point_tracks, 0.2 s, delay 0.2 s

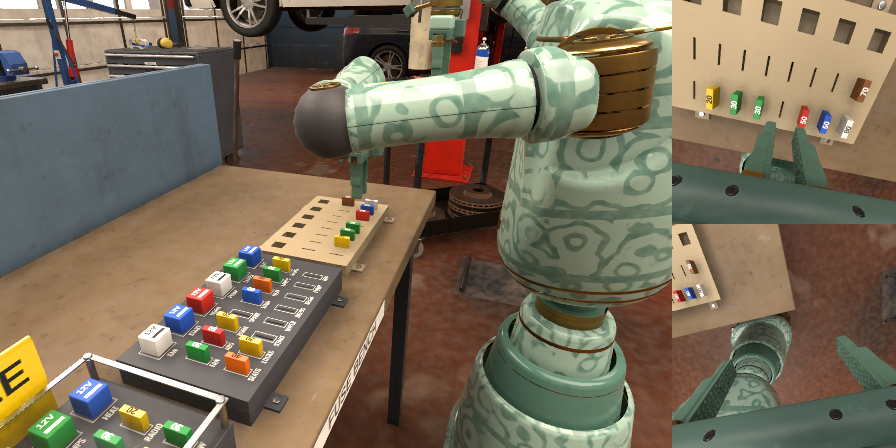R 240 -348 1015, 1 90 43, 36 -41 84, 110. L 47 -69 893, 1 91 42, 36 -40 84, 20. Base. Camera 427, -1 -90 -43
0: (444.2, 14.6, 0.963)
1: (434.5, 75.8, 0.960)
2: (443.5, 69.0, 1.069)
10: (358.7, 130.2, 0.842)
11: (361.2, 185.9, 0.909)
12: (355.0, 192.4, 0.876)
base: (0.000, 0.000, 0.000)

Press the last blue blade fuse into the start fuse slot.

0: (444.3, 14.7, 0.963)
1: (434.6, 75.8, 0.960)
2: (443.6, 69.1, 1.069)
10: (367.4, 136.9, 0.902)
11: (369.1, 188.4, 0.970)
12: (363.6, 194.8, 0.937)
